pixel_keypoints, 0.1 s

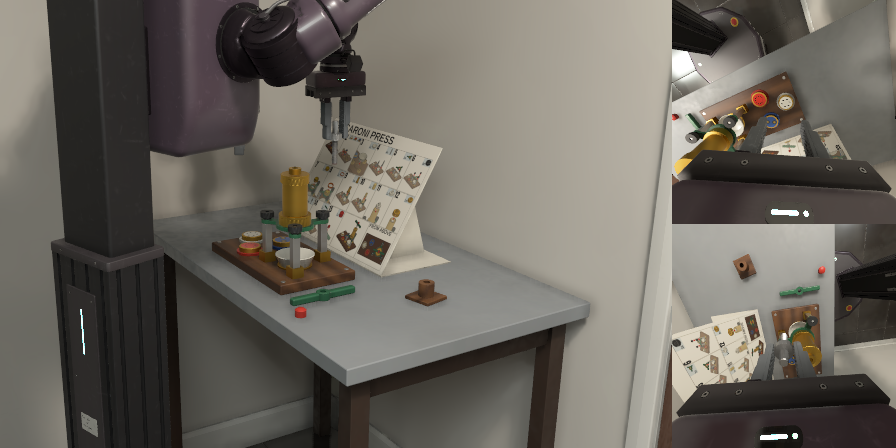R -2 -181 1695, -1 96 28, -88 13 -46, 26. L -214 -171 1901, -2 96 28, -7 -28 96, 47. Base. Camera 630, 2 -96 -29

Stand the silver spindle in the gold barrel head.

R485260505488350503481352508 L403303500 B500500500
